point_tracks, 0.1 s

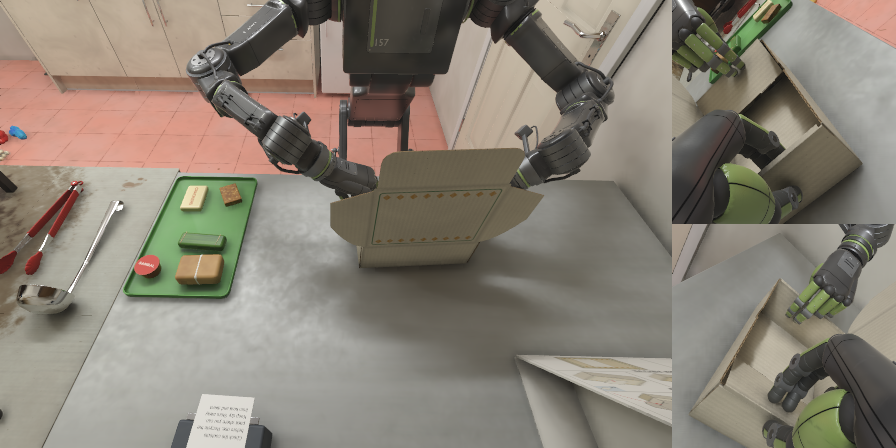R 50 -40 686, 15 64 76, 99 -13 -8, 13, tips 15 31 124, 23 59 124, 6 59 124, -10 41 60, -22 41 55. L 275 -22 722, -13 66 74, 99 11 8, 1, tips 16 -40 123, 23 -57 124, 6 -56 124, -10 -43 56, -22 -42 51. Base. Camera 588, 1 -63 -77
0: (352.6, 159.9, 0.595)
1: (351.0, 205.3, 0.687)
2: (366.5, 203.1, 0.685)
3: (0.015, 0.031, 0.124)
4: (0.023, 0.059, 0.124)
5: (0.006, 0.059, 0.124)
6: (-0.010, 0.041, 0.060)
7: (-0.022, 0.041, 0.055)
10: (483.6, 171.2, 0.633)
11: (462.7, 213.5, 0.723)
12: (453.7, 212.5, 0.721)
13: (0.016, -0.040, 0.123)
14: (0.023, -0.057, 0.124)
15: (0.006, -0.056, 0.124)
16: (-0.010, -0.043, 0.056)
17: (-0.022, -0.042, 0.051)
base: (0.000, 0.000, 0.000)

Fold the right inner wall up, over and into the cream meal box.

0: (353.0, 162.8, 0.598)
1: (354.1, 207.2, 0.689)
2: (363.4, 206.0, 0.688)
3: (0.015, 0.036, 0.123)
4: (0.023, 0.058, 0.125)
5: (0.006, 0.058, 0.124)
6: (-0.010, 0.041, 0.061)
7: (-0.021, 0.040, 0.055)
10: (483.5, 173.5, 0.633)
11: (462.0, 215.0, 0.724)
12: (453.5, 214.0, 0.722)
13: (0.018, -0.063, 0.114)
14: (0.022, -0.048, 0.121)
15: (0.006, -0.048, 0.120)
17: (-0.022, -0.041, 0.051)
